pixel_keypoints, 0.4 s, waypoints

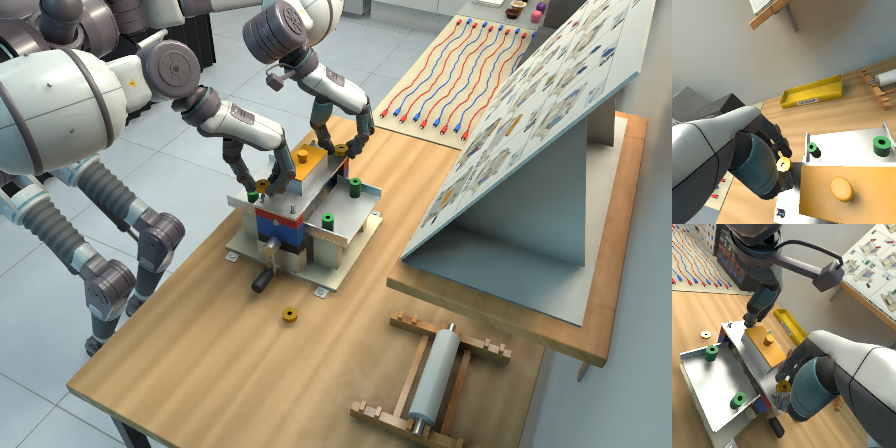R -131 -72 969, 0 74 68, 100 -1 1, 15, tips 21 41 152, 34 77 154, 8 76 153. L 10 -151 1086, -1 72 69, -100 2 -4, 20, tips 22 -37 153, 33 -78 154, 8 -77 153. Base. Camera 1607, 1 -73 -68

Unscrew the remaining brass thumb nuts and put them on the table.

R417346498418434498430435498t502521493i497486495m500490496 L506302501495376512513390491t500501499i500498500m500496500 B500500500
